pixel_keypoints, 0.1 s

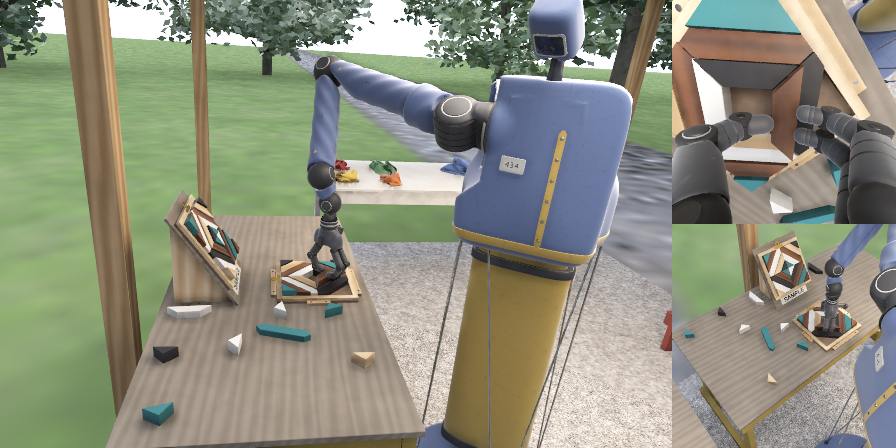R -34 175 1678, -5 93 36, 80 26 -54, 25, tips 0 -24 159, 15 24 161, -15 24 161. Base. Camera 1659, 6 -93 -35

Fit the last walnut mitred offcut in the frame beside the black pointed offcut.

R490528501486572498493576503t500509495i500491496m500491496 B500500500
